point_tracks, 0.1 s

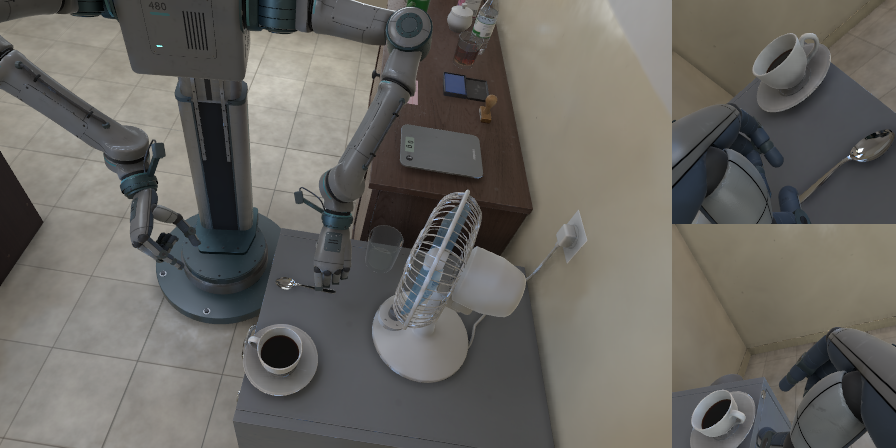R -279 52 860, 72 60 34, -35 74 -57, 20, tips 14 21 122, 15 75 123, 6 36 87, -9 32 78, -18 32 70. L -32 120 1028, -11 64 76, 9 -76 64, 7, tips 18 -29 104, 18 -66 105, 6 -36 86, -9 -31 79, -18 -32 70. Camera 922, 11 -62 -77
0: (127.6, 211.5, 0.818)
1: (190.1, 242.8, 0.871)
2: (178.5, 259.6, 0.848)
3: (0.014, 0.021, 0.122)
4: (0.015, 0.075, 0.123)
5: (0.006, 0.036, 0.087)
6: (-0.009, 0.032, 0.078)
7: (-0.018, 0.032, 0.070)
10: (325.2, 244.7, 0.936)
11: (321.1, 272.3, 1.036)
12: (319.7, 282.5, 1.019)
13: (0.018, -0.029, 0.104)
14: (0.018, -0.066, 0.105)
15: (0.006, -0.036, 0.086)
16: (-0.009, -0.031, 0.079)
17: (-0.018, -0.032, 0.070)

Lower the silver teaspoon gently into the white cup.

0: (127.6, 211.5, 0.818)
1: (190.0, 242.8, 0.871)
2: (178.5, 259.6, 0.848)
3: (0.015, 0.020, 0.122)
5: (0.006, 0.036, 0.086)
6: (-0.009, 0.031, 0.078)
10: (324.9, 248.0, 0.944)
11: (320.8, 275.0, 1.045)
12: (319.5, 285.3, 1.027)
14: (0.017, -0.066, 0.105)
16: (-0.009, -0.031, 0.078)
17: (-0.018, -0.033, 0.071)
